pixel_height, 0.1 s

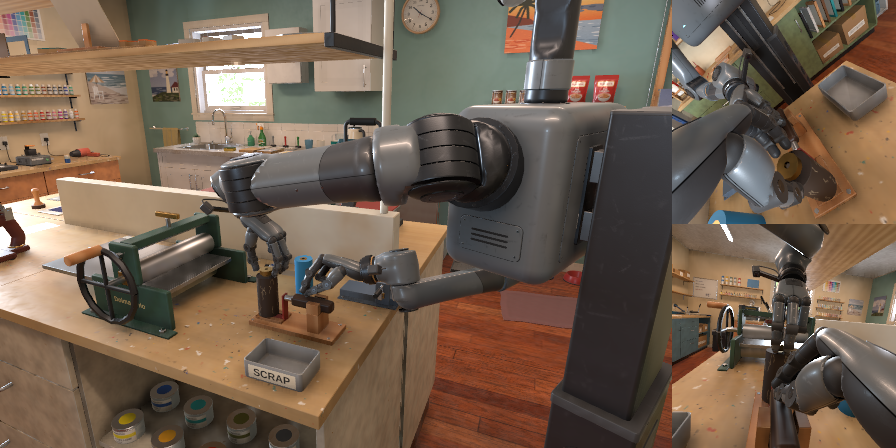R -68 426 873, -72 68 -13, -59 -50 64, 0, tips 16 44 123, 24 52 125, 6 52 124, -14 43 56. L -169 389 921, 0 100 -1, -90 0 43, 43, tips 17 -17 123, 26 -76 124, 6 -76 125, -13 -40 66. Base. Camera 529, 0 29 96, 100 1 0

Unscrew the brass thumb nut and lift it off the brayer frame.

R307293093499500498500t501500500i500498500m500497500r500500501 L265267139500500500501t500500500i500500500m500500500 B500500500
